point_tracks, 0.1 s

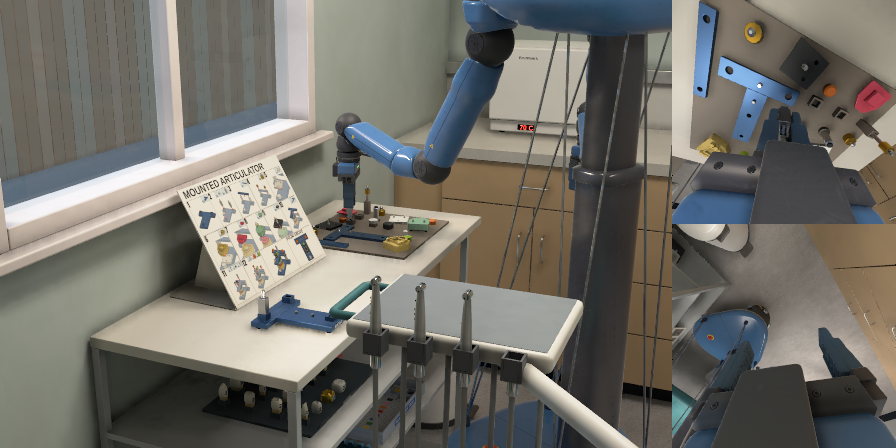R 777 -126 2739, 1 96 29, 82 -17 55, 94. L 39 -62 2522, 1 96 29, 19 -29 94, 18. Base. Camera 1563, -1 -96 -29
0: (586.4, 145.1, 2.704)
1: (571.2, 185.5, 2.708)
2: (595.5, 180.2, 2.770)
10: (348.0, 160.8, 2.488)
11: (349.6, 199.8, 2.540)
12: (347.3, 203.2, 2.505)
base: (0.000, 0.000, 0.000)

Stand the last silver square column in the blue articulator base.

0: (586.4, 145.1, 2.704)
1: (571.3, 185.6, 2.708)
2: (595.5, 180.2, 2.770)
10: (343.2, 165.1, 2.437)
11: (344.0, 205.1, 2.487)
12: (343.4, 208.2, 2.457)
